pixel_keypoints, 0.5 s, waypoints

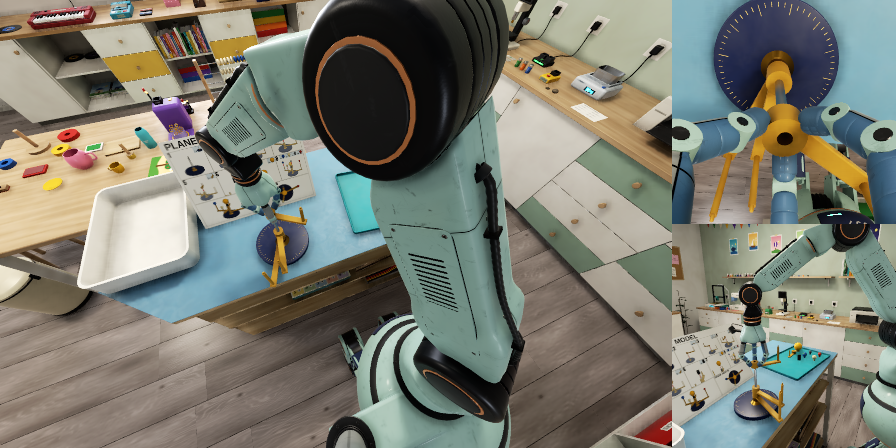R -185 -34 621, 4 47 88, 100 -1 -3, 23, tips 0 -19 145, 17 10 146, -17 10 146. Base. Camera 705, 0 -52 -86

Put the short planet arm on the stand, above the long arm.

R422456564432492553441492554t500520490i475485483m528484481
